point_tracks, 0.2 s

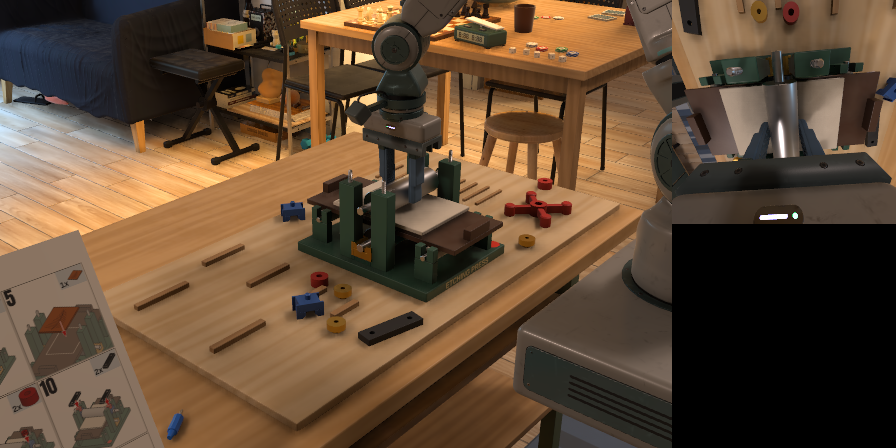R 99 -51 1284, 4 89 45, -74 -28 61, 40. Base. Camera 615, -2 -91 -42
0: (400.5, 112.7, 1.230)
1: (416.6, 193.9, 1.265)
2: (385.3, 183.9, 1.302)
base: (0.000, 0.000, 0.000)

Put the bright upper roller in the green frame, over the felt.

0: (400.5, 109.3, 1.228)
1: (414.0, 189.8, 1.266)
2: (387.9, 181.6, 1.297)
